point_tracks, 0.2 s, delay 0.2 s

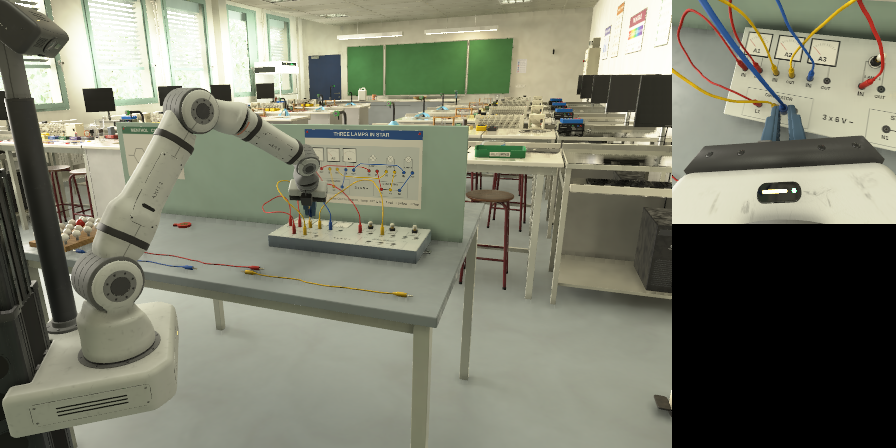R -81 -41 1508, 3 62 78, 99 7 -9, 10. Base. Camera 525, -3 -96 -29
0: (306.7, 184.3, 1.414)
1: (304.7, 209.8, 1.509)
2: (314.1, 210.5, 1.507)
base: (0.000, 0.000, 0.000)

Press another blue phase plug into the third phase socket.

0: (311.0, 199.6, 1.421)
1: (311.1, 221.6, 1.522)
2: (317.3, 221.5, 1.521)
